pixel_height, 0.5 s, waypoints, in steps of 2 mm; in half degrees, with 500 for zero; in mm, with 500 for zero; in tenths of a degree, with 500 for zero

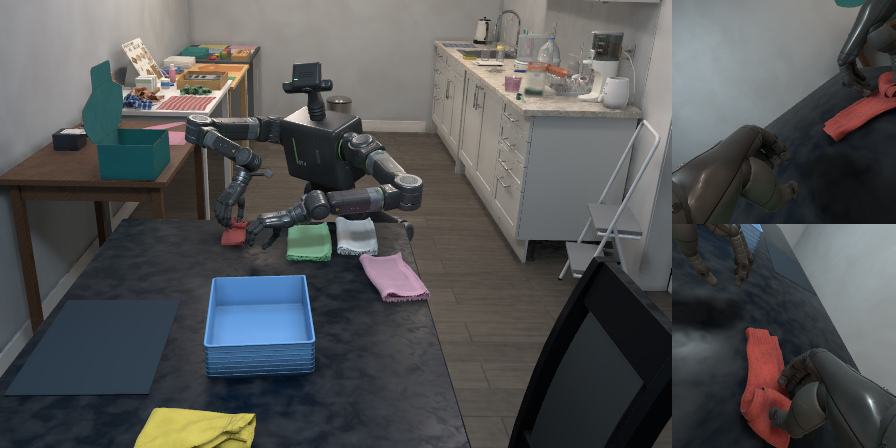R -327 844 2106, 0 100 0, -53 0 -84, 33, tips 15 21 124, 21 68 125, 4 69 125, -12 69 121, -27 71 109. L -222 826 1899, -45 89 -6, 88 45 11, 30, tips 15 -24 124, 21 -69 125, 4 -69 125, -12 -69 122, -28 -71 109. Base. Camera 1632, 1 37 93, 100 -2 0

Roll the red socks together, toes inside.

R233221396498500502495t500507500i500498500m500498500r500494500l500494500 L257242403500500500501t500501500l500500500 B500500500
